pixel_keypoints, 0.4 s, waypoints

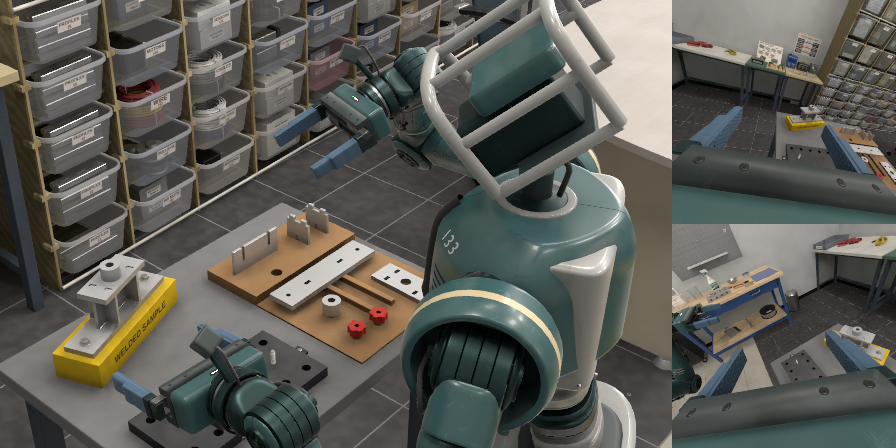R -49 -102 1455, -81 56 -17, -47 -43 77, 110. L -196 155 1178, -68 -22 70, 72 -40 57, 110. Base. Camera 1124, 0 -84 -54

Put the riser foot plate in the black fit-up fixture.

R488368575472483586419443572 L393751500 B500500500
